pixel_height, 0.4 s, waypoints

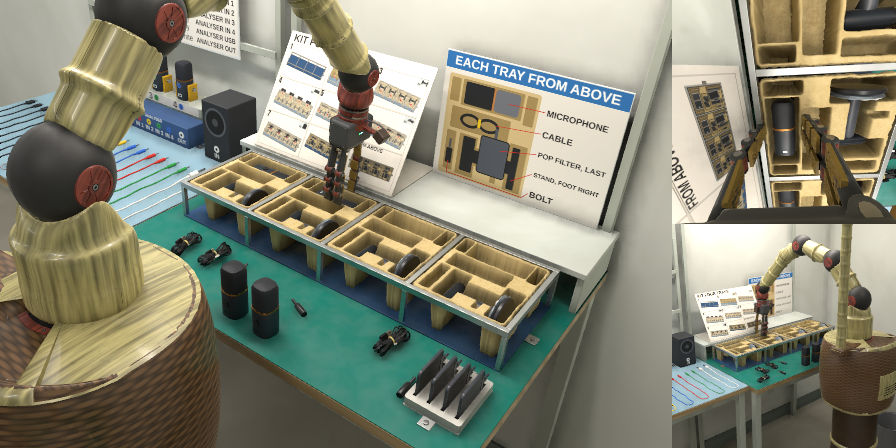R 45 715 1317, -7 100 6, -61 1 -79, 57. Base. Camera 825, 2 52 85, 100 -4 0

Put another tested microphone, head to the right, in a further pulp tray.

R337178142490500487505 B500500500
